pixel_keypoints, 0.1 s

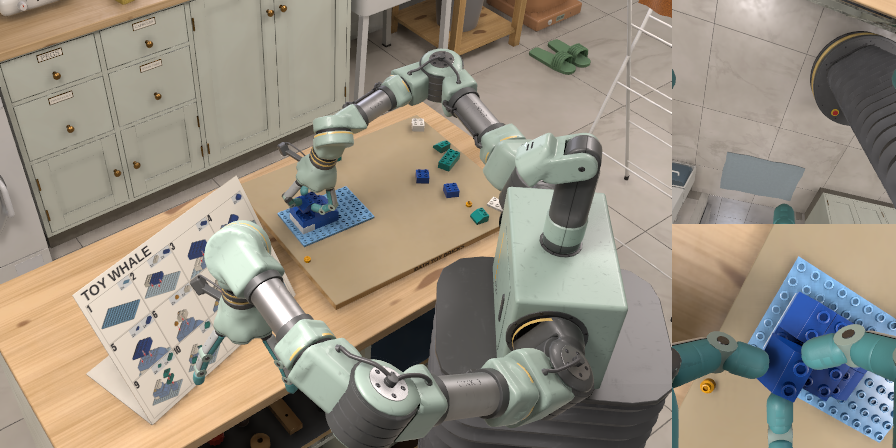R -70 -48 1900, -28 58 76, 82 -27 50, 29, tips 0 -19 130, 22 8 132, -24 10 133. L -135 211 1314, -1 73 68, 10 -68 73, 142, tips 0 82 147, 71 -41 147, -71 -41 147. Base. Camera 2253, 1 -73 -68

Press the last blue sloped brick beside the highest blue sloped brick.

R482417501462471502474465499t500500500i492499496m509498495 L408624500
